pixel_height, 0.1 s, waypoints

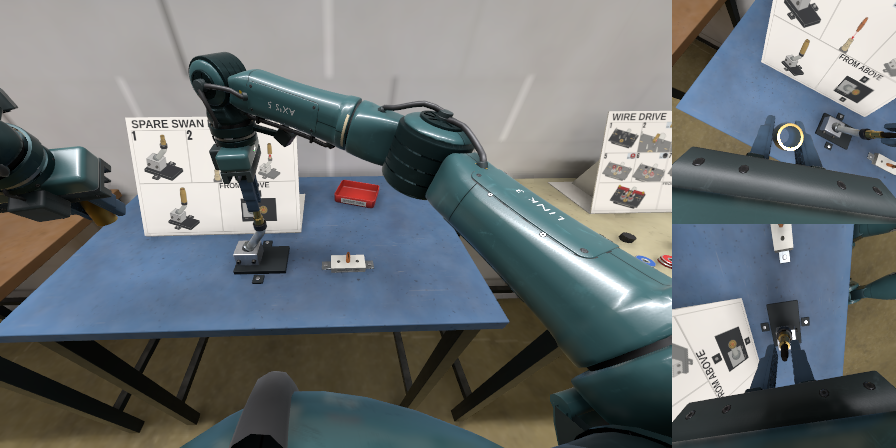R -162 276 392, 1 100 0, 12 0 -99, 20. L -358 225 297, -16 84 51, 95 0 30, 26. Base. Head -13 41. Camera 454, 0 65 76, 100 0 0

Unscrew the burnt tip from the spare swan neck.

R253200179500499500480 L102209230500500500474 B500499500 E501499
